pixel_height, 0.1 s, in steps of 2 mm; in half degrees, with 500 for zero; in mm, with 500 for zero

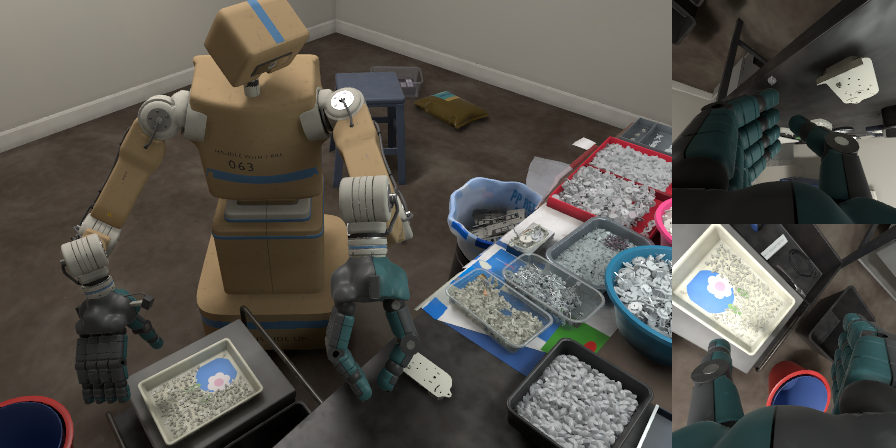R -450 969 704, 23 91 -34, -24 -28 -93, 156, tips 0 -96 181, 43 93 184, 14 93 184, -14 93 184, -43 93 184. L 54 679 474, 3 75 -66, 100 1 6, 12, tips 0 21 181, 43 -17 183, 14 -17 183, -14 -17 183, -43 -17 183. Camera 1457, 0 63 78, 100 0 0

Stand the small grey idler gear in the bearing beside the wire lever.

Rt500500500i500500500m500500500r500500500l500500500 L371375388500500500500t500500500i500500500m500500500r500500500l500500500
